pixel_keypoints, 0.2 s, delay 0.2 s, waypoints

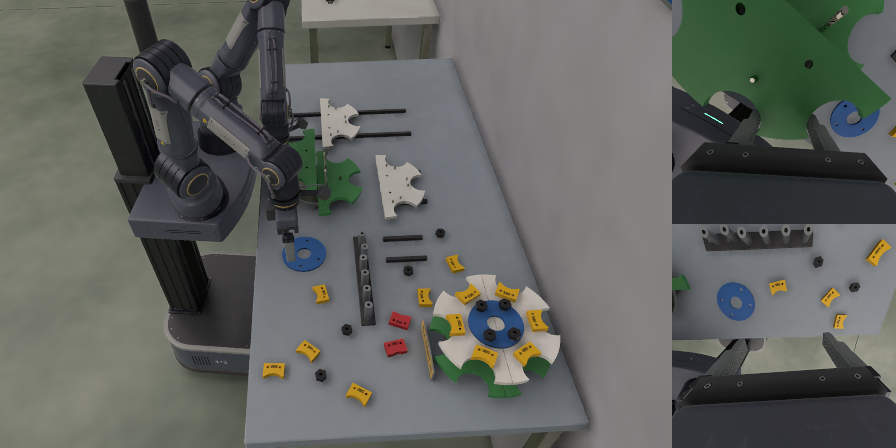R -109 30 1248, 1 67 74, 11 74 -67, 110. L -162 -151 1588, 2 67 74, 54 62 -57, 66. Base. Camera 2036, -1 -67 -74

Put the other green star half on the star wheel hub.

R449464501452488500454550500 L442380504452437506440416502 B501501501
